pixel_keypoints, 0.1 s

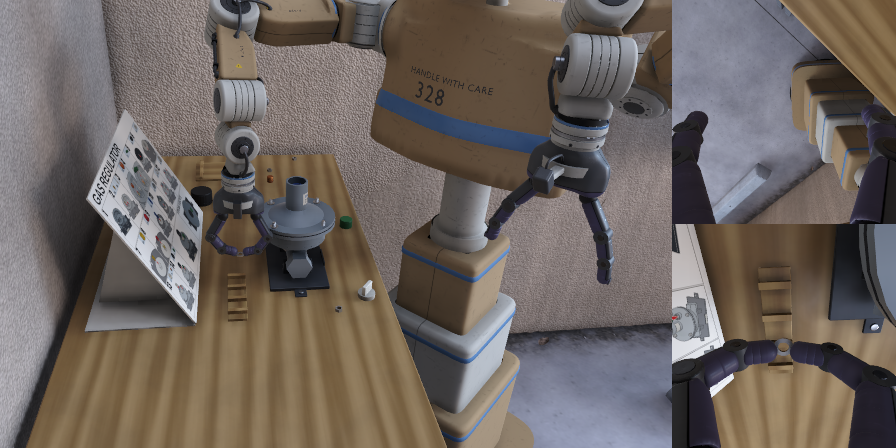R -184 61 1151, -5 87 49, 100 1 9, 9, tips 0 -13 129, 0 12 130. L 268 34 763, -5 87 50, -78 -35 52, 126, tips 0 75 146, 0 -74 147. Base. Camera 714, 5 -87 -49

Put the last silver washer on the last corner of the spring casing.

R424426493419512492430510494t500505498i500494496 L731410500 B500500500
